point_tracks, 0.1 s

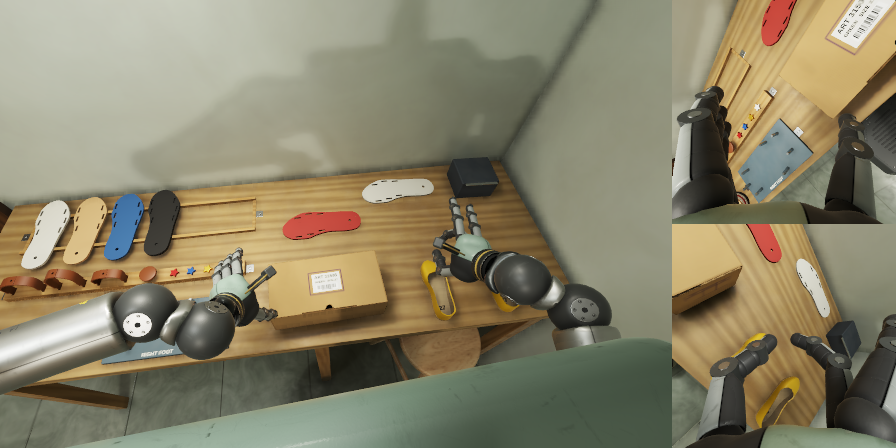R 237 52 720, -22 -15 96, 36 -93 -6, 15, tips 0 -17 145, 23 103 129, 0 15 147, -23 103 129. L -180 132 676, 0 -6 100, 59 80 5, 126, tips 0 76 145, 23 -74 147, 0 -74 147, -23 -74 147. Base. Head -10 56. Camera 1630, 0 -56 -83
0: (474.2, 259.7, 0.604)
1: (437.1, 253.1, 0.721)
2: (443.0, 238.7, 0.719)
3: (0.000, -0.017, 0.145)
4: (0.023, 0.103, 0.129)
5: (0.000, 0.015, 0.147)
6: (-0.023, 0.103, 0.129)
10: (231.5, 303.4, 0.556)
11: (270.7, 312.9, 0.679)
12: (228.8, 258.0, 0.672)
13: (0.000, 0.076, 0.145)
14: (0.023, -0.074, 0.147)
15: (0.000, -0.074, 0.147)
16: (-0.023, -0.074, 0.147)
base: (0.000, 0.000, 0.000)
head: (-0.173, 0.976)

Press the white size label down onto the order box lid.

0: (474.1, 259.8, 0.604)
1: (437.0, 253.2, 0.721)
2: (442.9, 238.9, 0.718)
5: (0.000, 0.016, 0.147)
6: (-0.023, 0.102, 0.129)
10: (215.0, 302.7, 0.555)
11: (259.7, 309.0, 0.679)
12: (213.2, 257.5, 0.670)
14: (0.023, -0.073, 0.147)
15: (0.000, -0.075, 0.147)
16: (-0.023, -0.073, 0.147)
head: (-0.172, 0.975)
